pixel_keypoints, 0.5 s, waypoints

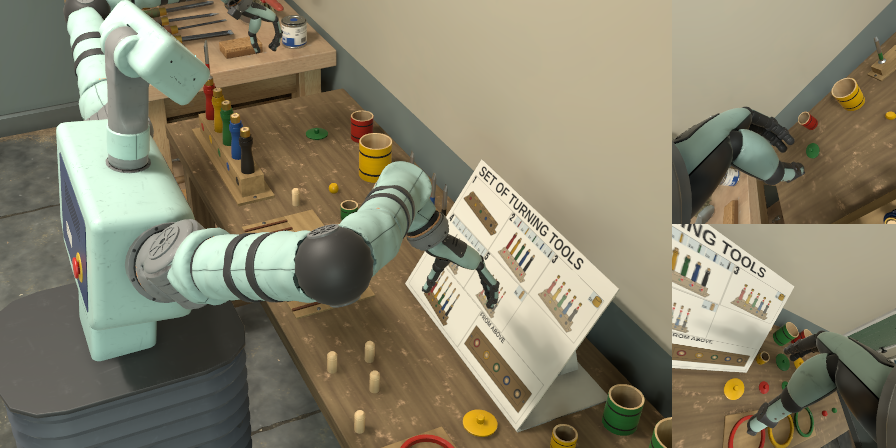R 190 107 1365, 0 81 58, 96 16 -22, 81, tips 13 -10 103, 18 89 104, 3 90 105. L -160 -401 1996, -1 80 60, -87 28 -40, 24, tips 13 -21 105, 20 -58 105, 5 -58 106. Base. Camera 1146, 0 -81 -58

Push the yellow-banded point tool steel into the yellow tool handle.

R627508500t500500500 L494219458484297461503293458t500500500m500500500
